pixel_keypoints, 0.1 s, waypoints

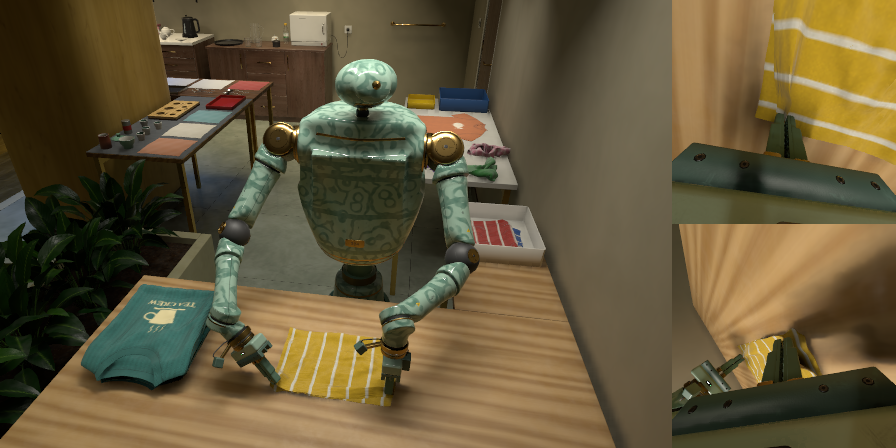R -163 406 1208, 62 78 7, -63 44 64, 2. L 137 426 1195, -5 91 42, 16 -41 90, 3. Base. Camera 1801, 0 -86 -51

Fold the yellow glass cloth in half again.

R409679504440730506436731502 L556693496552737506551750501 B500500500
